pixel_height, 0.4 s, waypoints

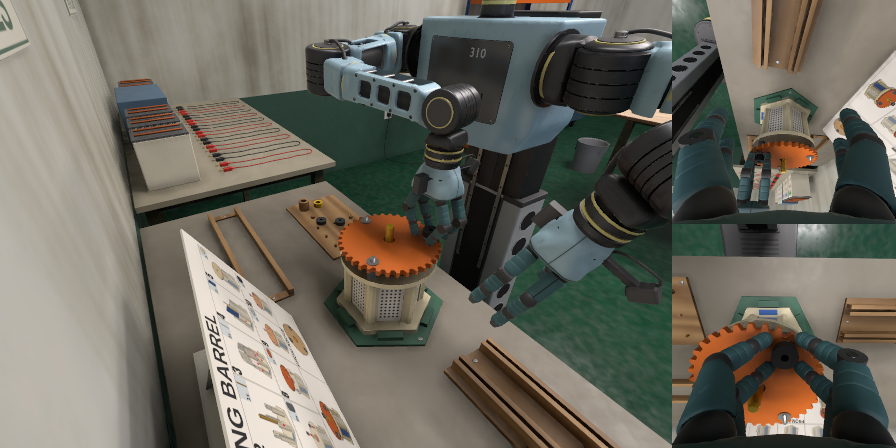R 172 352 524, -1 100 -1, 52 0 -85, 23, tips 19 -19 131, 19 20 131, -19 20 131, -19 -19 131. L 243 323 350, -27 91 32, -76 0 -65, 112, tips 19 66 131, 19 -66 131, -19 -66 131, -19 66 131. Base. Camera 538, 0 54 84, 100 1 0

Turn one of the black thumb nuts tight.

R429230187500500500492t500504500i500496500m500496500r500504500 L513282215t500499500i500500500m500500500r500500500 B500500500
